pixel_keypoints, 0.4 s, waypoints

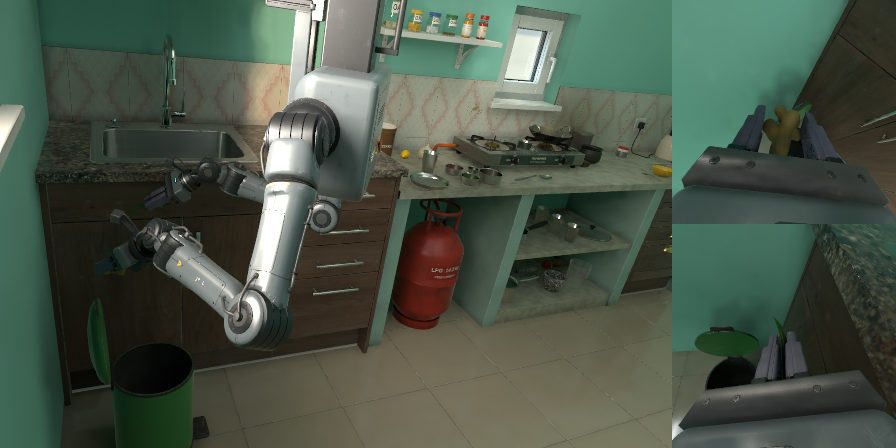R -553 -63 1500, -88 47 9, -32 -72 62, 11. L -545 94 1216, -80 32 52, 40 -35 84, 51. Base. Camera 1481, 13 -90 -41

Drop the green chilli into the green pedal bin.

R349484527316515529315508525 L305590535287600530267617537 B500500500
